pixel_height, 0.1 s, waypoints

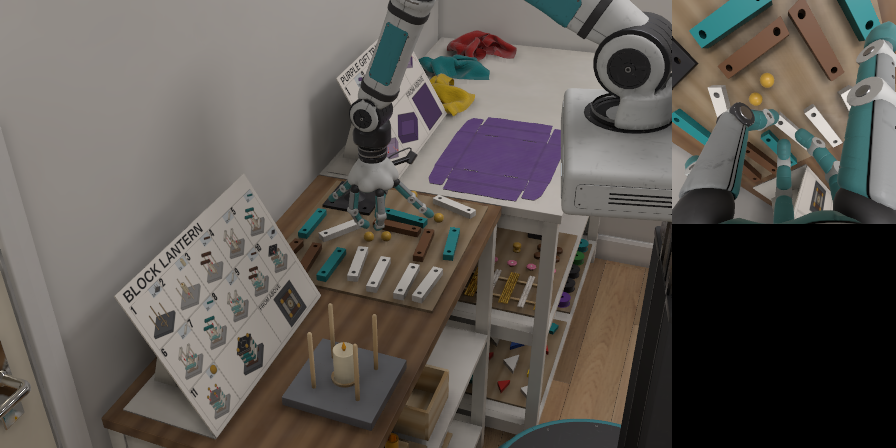R 34 980 1555, 0 100 -1, -38 -1 -93, 30, tips 0 -23 147, 111 -36 131, 13 18 147, -13 18 146, -112 -36 130. Base. Camera 1074, -3 54 84, 100 5 0

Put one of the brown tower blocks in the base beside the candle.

R378208074502508500500t500499499i503499497m500499500r500500499l498499499 B500500500
